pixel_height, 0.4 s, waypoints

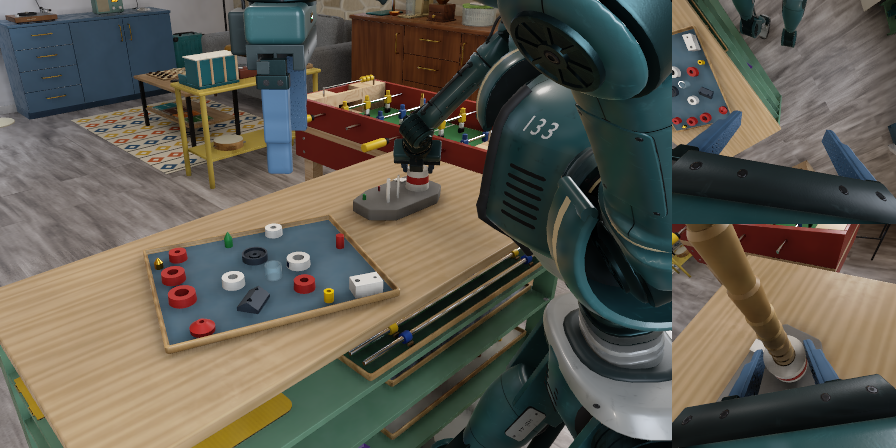R 205 538 1377, 14 70 70, 98 -1 -19, 52. L -46 170 519, 0 100 0, -6 0 -100, 110. Base. Camera 622, 0 45 89, 100 1 0

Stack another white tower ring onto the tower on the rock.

R417167083499500500515 L288135452 B500500500
